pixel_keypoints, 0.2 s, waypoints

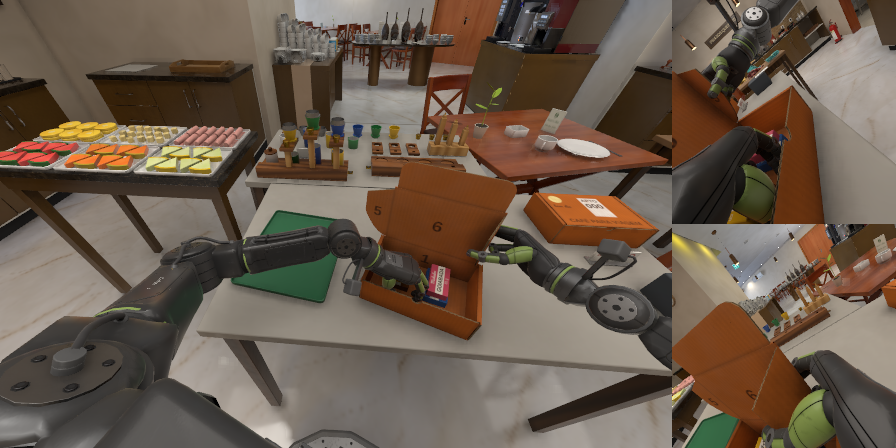R 299 40 526, -85 -6 52, 44 -61 66, 50, tips 17 14 124, 24 79 126, 6 78 125, -10 40 64, -21 40 56. L 164 171 582, 26 74 62, -96 12 26, 25, tips 15 -28 124, 24 -67 125, 6 -68 125, -10 -40 66, -21 -39 60. Base. Head 25 42. Camera 1339, 0 -74 -67

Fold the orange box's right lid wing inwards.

R726553477650556487651528473t499516498i499488499m500488498r500500496l500501498 L562563509556610510578609506t501509501i501500500m500500500r500500500l500500500 B500500500 E499500
